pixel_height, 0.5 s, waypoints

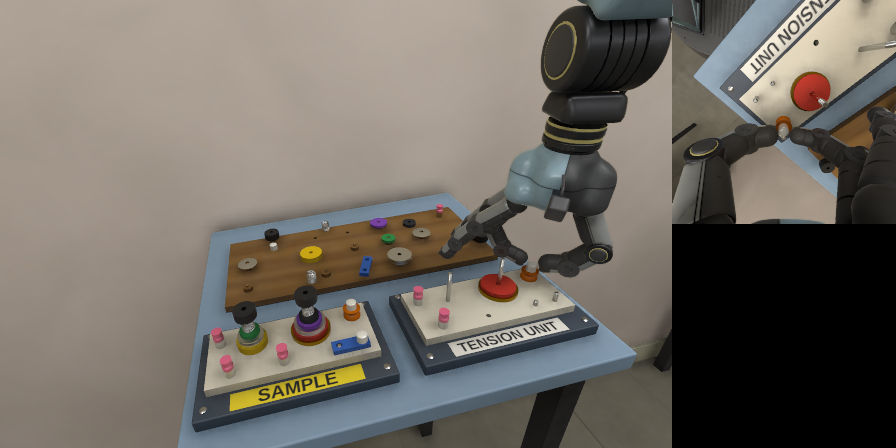R 254 330 422, -4 100 3, -85 -6 53, 13, tips 0 -19 158, 30 112 166, 0 17 160, -30 111 168. Base. Camera 382, -4 50 87, 100 8 0

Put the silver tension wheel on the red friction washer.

R488245070499500499528t500485501i500513491m500514500r500512490
